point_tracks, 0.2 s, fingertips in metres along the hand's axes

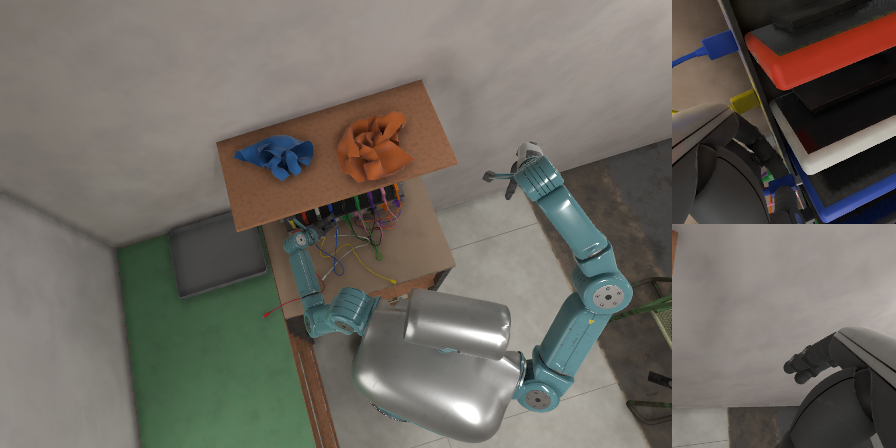R 433 -121 1062, 9 33 94, 39 -88 27, 96, tips 15 -12 123, 21 106 124, 4 106 125. L -1 -30 1669, 75 -63 21, -4 -35 -94, 0, tips 16 -37 105, 19 -58 108, 7 -45 63. Base. Camera 1653, -9 -33 -94
0: (531.0, 148.7, 0.949)
1: (508.0, 193.7, 1.046)
2: (521.3, 152.8, 1.078)
3 thumb: (0.015, -0.012, 0.123)
4 index: (0.021, 0.106, 0.124)
5 middle: (0.004, 0.106, 0.125)
10: (310.7, 235.3, 1.644)
11: (334.6, 214.1, 1.659)
12: (334.8, 216.0, 1.678)
13 thumb: (0.016, -0.037, 0.105)
14 index: (0.019, -0.058, 0.108)
15 middle: (0.007, -0.045, 0.063)
base: (0.000, 0.000, 0.000)

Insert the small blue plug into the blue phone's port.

0: (530.7, 148.3, 0.950)
1: (507.8, 193.4, 1.047)
2: (521.0, 152.5, 1.078)
10: (310.9, 234.4, 1.645)
11: (334.0, 212.3, 1.658)
12: (334.4, 214.2, 1.677)
13 thumb: (0.020, -0.052, 0.096)
14 index: (0.022, -0.042, 0.098)
